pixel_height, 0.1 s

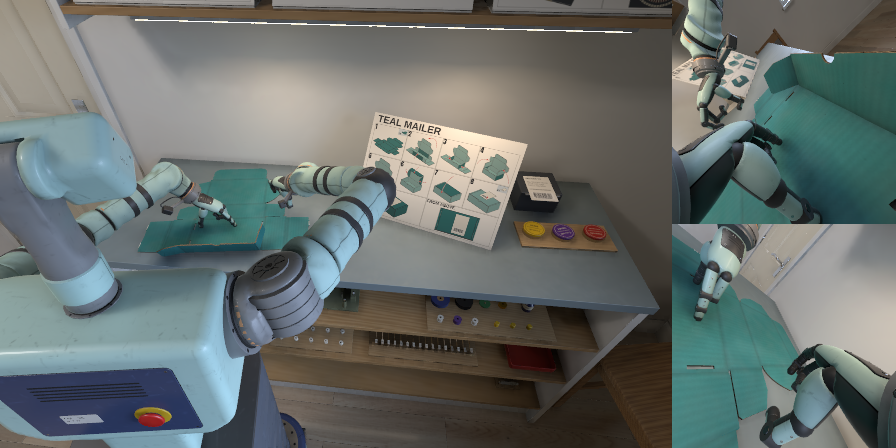R -182 774 883, -15 98 17, -63 -22 74, 31, tips 12 9 91, 13 70 91, 5 37 62. L -364 809 810, 1 100 0, -100 1 -4, 62, tips 13 13 102, 13 -88 104, 5 -37 63. Base. Camera 820, -1 71 71, 100 1 0

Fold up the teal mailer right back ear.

R282202014501506500500t501500500i500500500m500499500 L218226000499500501485t501493501i502514503m500501500 B500500500
